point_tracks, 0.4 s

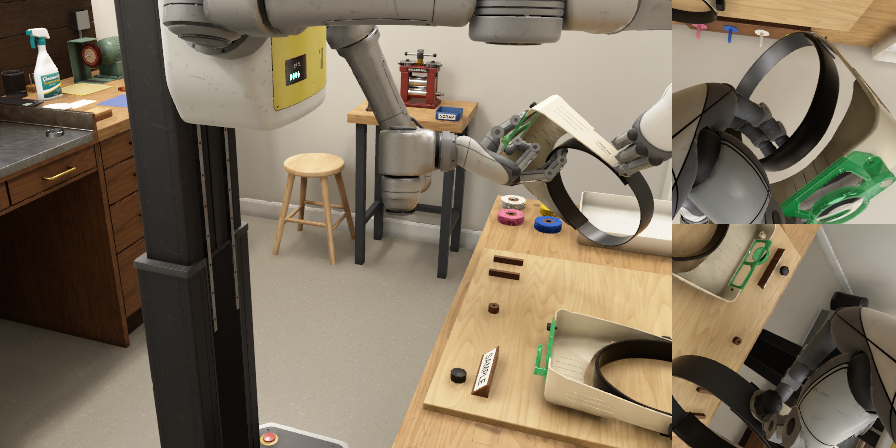R 428 -94 980, -18 25 95, -72 62 -30, 5, tips 16 35 133, 17 64 135, 7 48 68, -11 47 60. L 339 -144 1105, 83 -55 12, -56 -78 28, 66, tips 12 -10 134, 26 -91 135, 7 -93 136, -11 -47 60. Base. Camera 1466, 0 -91 -40
0: (681.1, 127.8, 0.866)
1: (631.2, 154.0, 0.984)
2: (621.0, 164.2, 0.977)
3: (0.016, 0.035, 0.133)
4: (0.017, 0.064, 0.135)
5: (0.007, 0.048, 0.068)
6: (-0.011, 0.047, 0.060)
10: (481.5, 175.5, 1.091)
11: (522.8, 117.1, 1.117)
12: (556.4, 155.7, 1.093)
13: (0.012, -0.010, 0.134)
14: (0.026, -0.091, 0.135)
15: (0.007, -0.093, 0.136)
16: (-0.011, -0.047, 0.060)
base: (0.000, 0.000, 0.000)

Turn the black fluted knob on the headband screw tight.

0: (684.9, 127.3, 0.864)
1: (634.0, 154.3, 0.982)
2: (624.8, 164.5, 0.974)
10: (480.9, 174.7, 1.091)
11: (524.6, 119.4, 1.116)
12: (552.8, 151.1, 1.095)
13: (0.020, -0.056, 0.123)
14: (0.023, -0.065, 0.131)
15: (0.005, -0.067, 0.130)
